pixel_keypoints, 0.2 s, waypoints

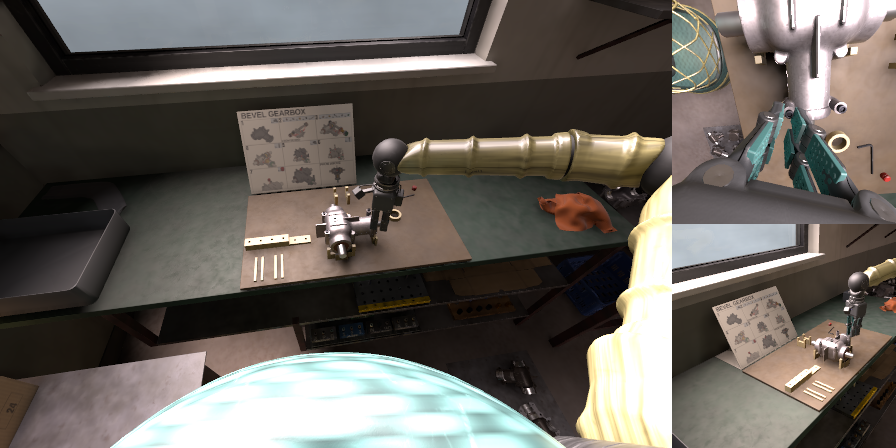R 129 -4 813, 0 65 76, 23 -74 63, 13. Base. Head -2 49. Camera 733, 0 -66 -75

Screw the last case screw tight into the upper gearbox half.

R545453501540501503541493497 B500500500 E504500
